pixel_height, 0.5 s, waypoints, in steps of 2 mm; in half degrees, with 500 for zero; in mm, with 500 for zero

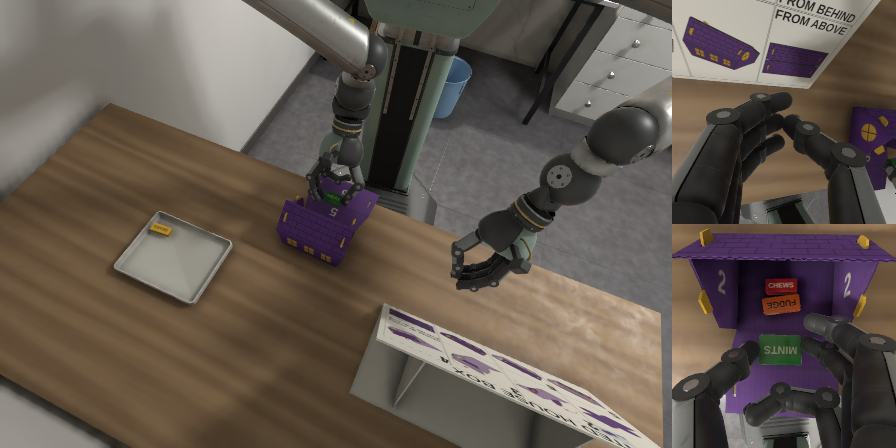R 24 695 486, -15 89 -43, -94 0 34, 36, tips 0 -31 145, 23 26 147, 0 23 148, -23 -21 98. L 257 619 268, -43 86 -27, -86 -30 40, 0, tips 0 8 145, 23 -2 146, 0 -7 148, -23 -5 146. Camera 1577, 4 86 51, 100 -5 0

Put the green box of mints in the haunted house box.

R331197435500497499485t500505499i500500500m500492498r500500500 L461272479500500500501t500497499i500501500m500503499r500500500
